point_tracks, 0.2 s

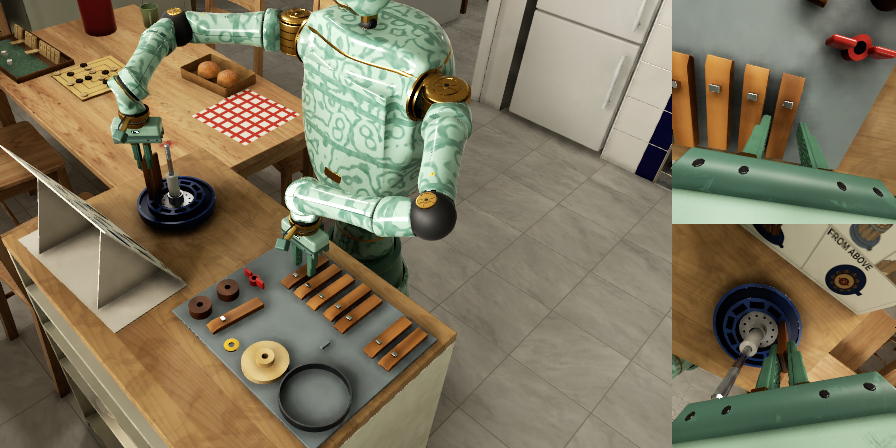R -476 -152 1475, -4 74 67, -100 2 -9, 11. L -73 97 1391, -4 75 66, -70 -49 51, 37. Base. Camera 1033, 4 -75 -66
0: (135.0, 120.5, 1.395)
1: (150.2, 161.9, 1.476)
2: (137.5, 162.0, 1.474)
10: (304.0, 226.2, 1.312)
11: (295.7, 257.8, 1.406)
12: (312.0, 270.6, 1.377)
base: (0.000, 0.000, 0.000)

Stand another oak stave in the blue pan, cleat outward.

0: (135.5, 122.7, 1.400)
1: (148.5, 163.9, 1.481)
2: (140.3, 164.0, 1.479)
10: (304.5, 227.6, 1.315)
11: (296.1, 259.1, 1.409)
12: (312.4, 271.9, 1.380)
